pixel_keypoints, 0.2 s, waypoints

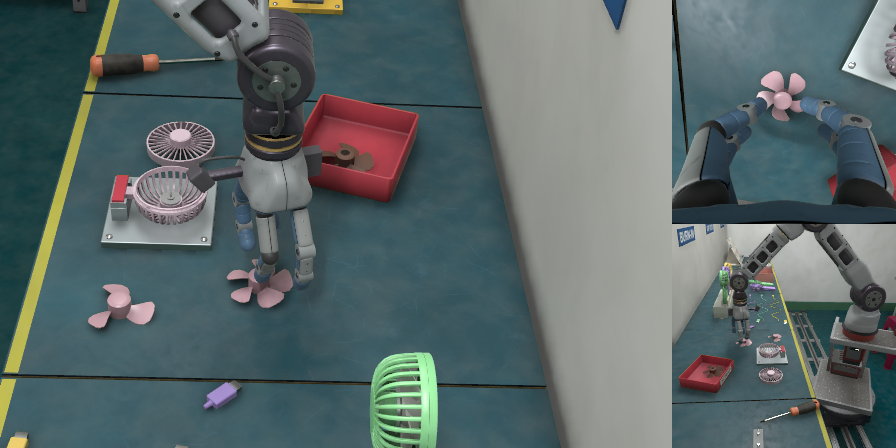R -74 32 1171, -6 76 65, -36 -62 70, 36, tips 19 -26 147, 18 26 146, -18 49 146, -18 -50 147. Base. Camera 839, 6 -76 -65

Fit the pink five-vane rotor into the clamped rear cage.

R436419502442567503427524500i500500500m500500500r500500500 B500500500
